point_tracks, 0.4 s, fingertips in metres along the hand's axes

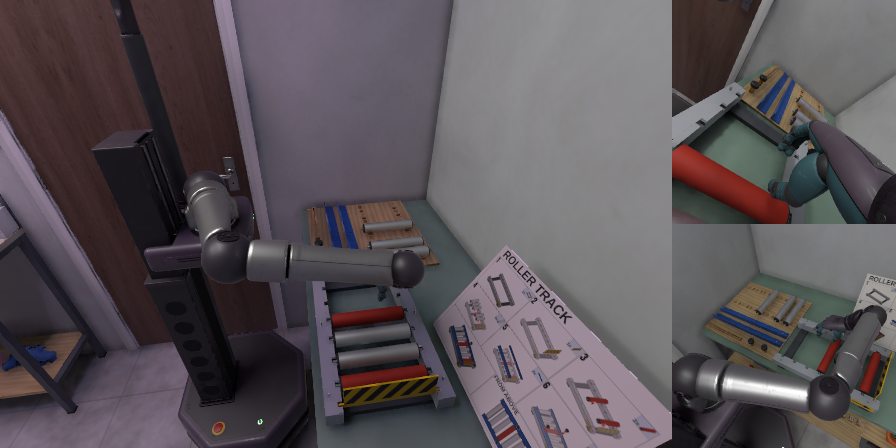R 115 175 870, 1 75 66, -13 -65 75, 43, tips 15 18 124, 24 76 126, 6 76 125, -10 40 66, -21 39 60. Base. Camera 745, -3 -84 -55
0: (380.6, 257.2, 0.791)
1: (379.7, 296.7, 0.847)
2: (374.4, 278.1, 0.894)
3 thumb: (0.015, 0.018, 0.124)
4 index: (0.024, 0.076, 0.126)
5 middle: (0.006, 0.076, 0.125)
6 ring: (-0.010, 0.040, 0.066)
7 little: (-0.021, 0.039, 0.060)
base: (0.000, 0.000, 0.000)

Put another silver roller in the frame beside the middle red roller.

0: (383.9, 230.6, 0.886)
1: (383.2, 268.2, 0.939)
2: (378.1, 252.9, 0.988)
4 index: (0.024, 0.076, 0.125)
6 ring: (-0.010, 0.040, 0.065)
